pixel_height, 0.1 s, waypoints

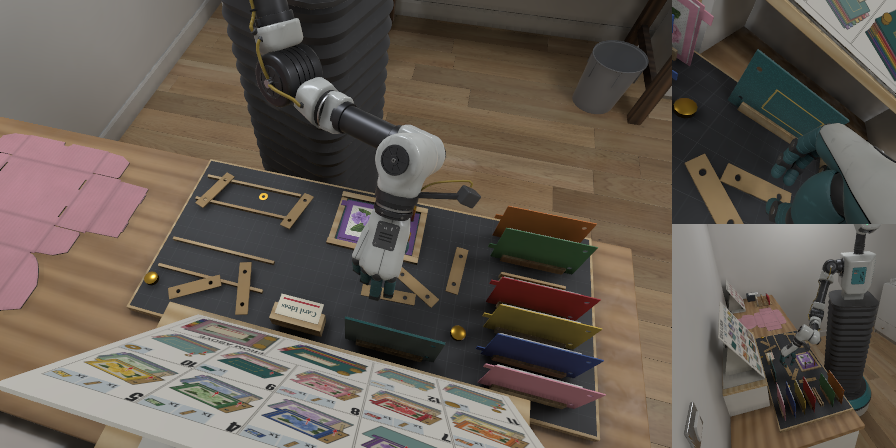R 69 666 304, 0 100 -1, -34 -1 -94, 19, tips 15 30 124, 24 64 126, 6 64 125, -10 40 66, -21 39 59. Base. Camera 725, -2 85 53, 100 3 0

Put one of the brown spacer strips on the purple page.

R383290035500500501500t500500500i500499500m500500500r500500500l500500500 B500500500
